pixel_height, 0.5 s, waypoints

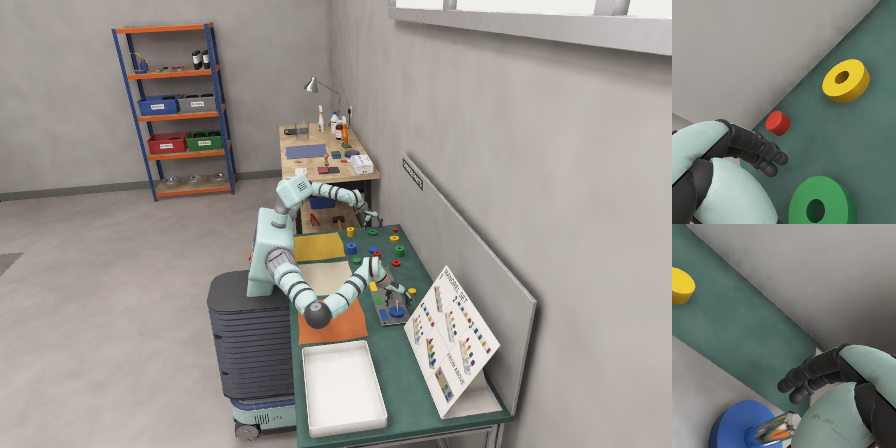R 192 1075 1415, 0 100 0, 100 0 -9, 65, tips 12 0 105, 18 78 106, 3 78 105. L 148 1089 2107, 0 100 0, -98 0 -21, 72, tips 13 3 105, 18 -82 105, 4 -81 105. Base. Camera 1131, -2 45 89, 100 4 0

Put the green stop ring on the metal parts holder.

R387294117500490501509t500496500i500504500m500504500 L372230017500500500499t500499500i500500500m500499499 B500500500
